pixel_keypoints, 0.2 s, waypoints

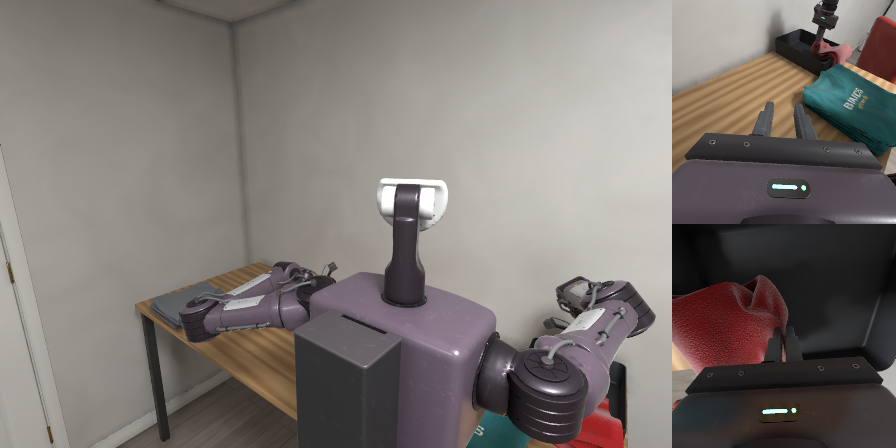R 698 447 1009, 3 96 27, 63 -23 74, 5. L 85 271 1135, 91 40 12, 2 24 -97, 29. Base. Camera 779, 0 -97 -24

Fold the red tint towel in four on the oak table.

R743679504736735507737730501 L491602500525627500524617500 B500500500
